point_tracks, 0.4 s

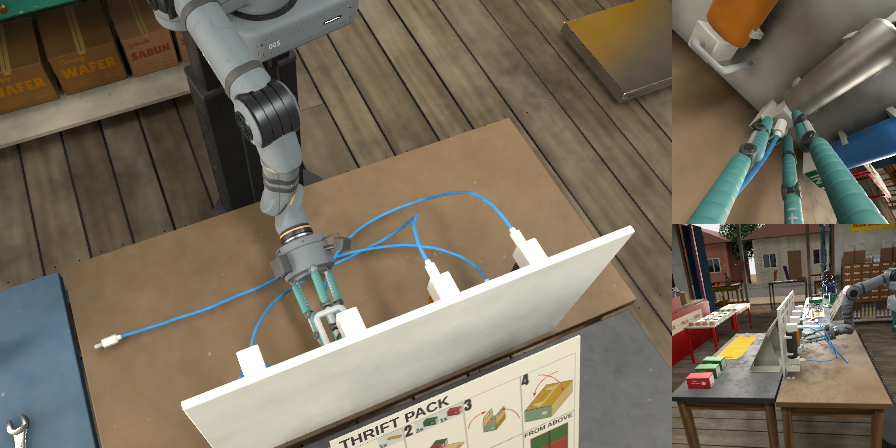R 4 216 1165, 37 90 -24, 11 -29 -95, 36. Base. Camera 1201, 1 -51 -86
0: (313.6, 280.7, 1.194)
1: (335.4, 342.7, 1.192)
2: (338.9, 339.1, 1.139)
base: (0.000, 0.000, 0.000)

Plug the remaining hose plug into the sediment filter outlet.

0: (311.6, 272.7, 1.188)
1: (333.0, 335.2, 1.186)
2: (336.4, 331.3, 1.133)
